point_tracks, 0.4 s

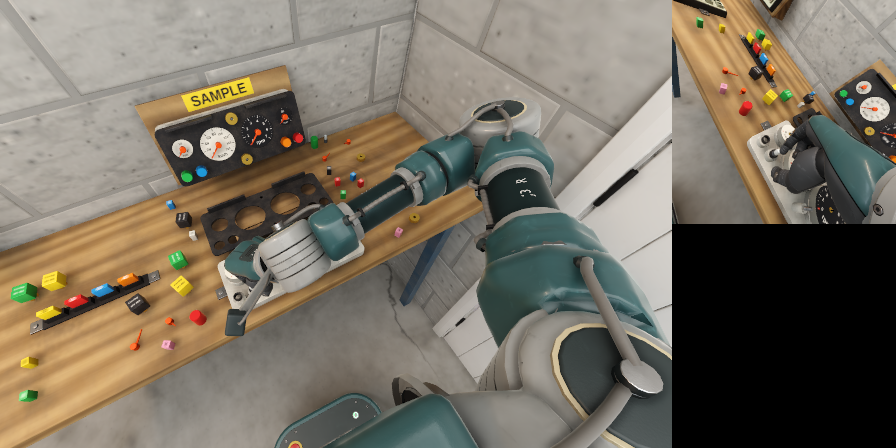R -149 117 555, 0 57 82, -86 -42 29, 11, tips 15 28 125, 15 65 125, 7 44 75, -10 40 66, -21 39 59. Base. Camera 599, 0 -57 -82
0: (238.8, 254.2, 0.456)
1: (262.2, 289.2, 0.550)
2: (249.3, 281.2, 0.559)
3: (0.015, 0.028, 0.125)
4: (0.015, 0.065, 0.125)
5: (0.007, 0.044, 0.075)
6: (-0.010, 0.040, 0.066)
7: (-0.021, 0.039, 0.059)
base: (0.000, 0.000, 0.000)

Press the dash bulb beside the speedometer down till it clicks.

0: (238.9, 256.0, 0.464)
1: (262.5, 289.8, 0.559)
2: (249.7, 281.9, 0.568)
4: (0.015, 0.065, 0.126)
5: (0.007, 0.044, 0.074)
